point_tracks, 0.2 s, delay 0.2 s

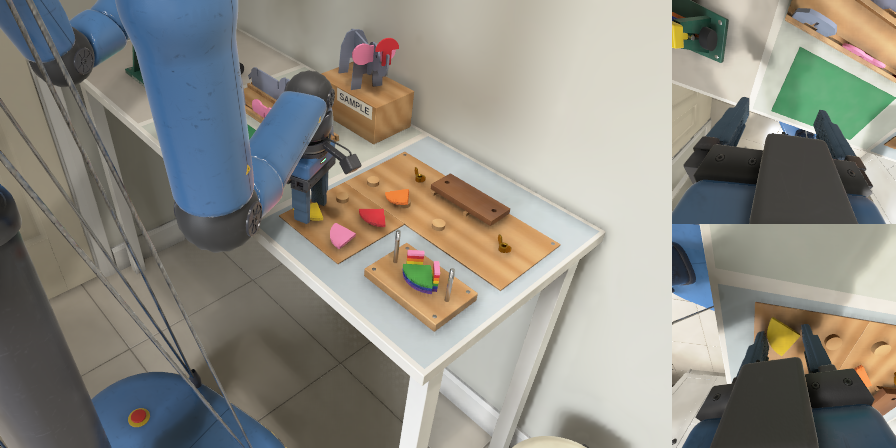R -46 -32 1100, -2 76 64, 48 -56 68, 49. L -318 -345 1279, -1 76 65, 81 39 -44, 94. Base. Camera 709, 1 -76 -65
0: (309.1, 149.3, 1.022)
1: (299.7, 215.8, 1.076)
2: (319.2, 195.2, 1.123)
10: (175.1, 2.3, 1.202)
11: (203.4, 66.6, 1.254)
12: (165.3, 52.0, 1.304)
base: (0.000, 0.000, 0.000)

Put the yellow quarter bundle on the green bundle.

0: (309.0, 145.9, 1.018)
1: (300.8, 211.6, 1.075)
2: (318.2, 193.3, 1.116)
